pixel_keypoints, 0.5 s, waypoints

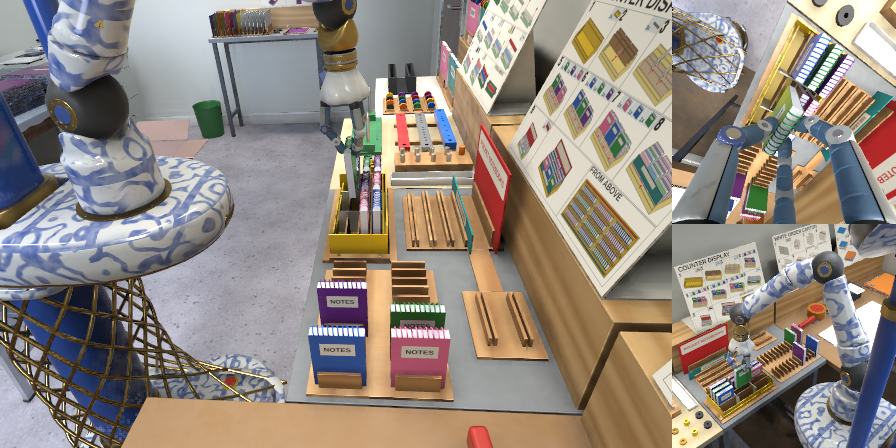R 28 -157 833, 12 83 54, 99 -5 -15, 19, tips 0 -16 149, 16 10 148, -15 10 147. Base. Camera 507, -6 -83 -55

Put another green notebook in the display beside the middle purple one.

R507302512508391510520390513t500515493i495490496m505489496 B500500500
